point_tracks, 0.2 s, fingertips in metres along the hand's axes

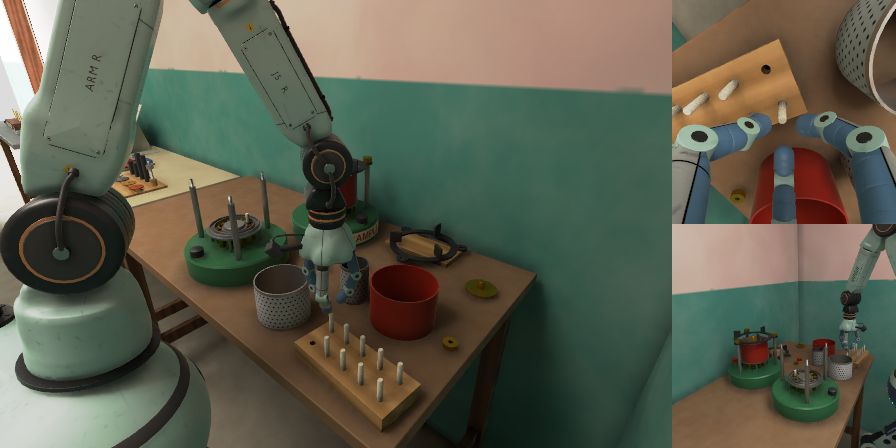R -12 131 663, 2 90 43, 19 -43 88, 24, tips 0 -20 147, 17 10 147, -17 10 147. Base. Camera 506, -2 -90 -43
0: (326.6, 237.1, 0.612)
1: (325.7, 304.8, 0.644)
2: (330.9, 289.9, 0.683)
3 thumb: (0.000, -0.020, 0.147)
4 index: (0.017, 0.010, 0.147)
5 middle: (-0.017, 0.010, 0.147)
base: (0.000, 0.000, 0.000)

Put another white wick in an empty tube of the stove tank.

0: (327.2, 242.8, 0.615)
1: (326.5, 310.1, 0.646)
2: (331.7, 295.0, 0.685)
3 thumb: (0.000, -0.021, 0.146)
4 index: (0.017, 0.010, 0.146)
5 middle: (-0.018, 0.010, 0.147)
